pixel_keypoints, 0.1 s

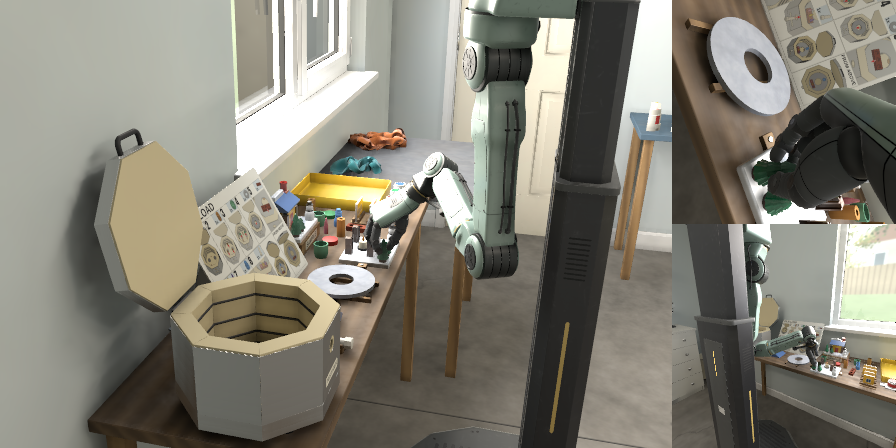R 131 58 1945, -9 76 65, -97 9 -23, 10, tips 19 43 149, 31 74 150, 8 69 150, -13 51 67. Base. Camera 846, 1 -93 -38

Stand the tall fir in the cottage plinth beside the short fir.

R553480500554530501541532500t500498500i500502500m500502500r500499501 B500500500
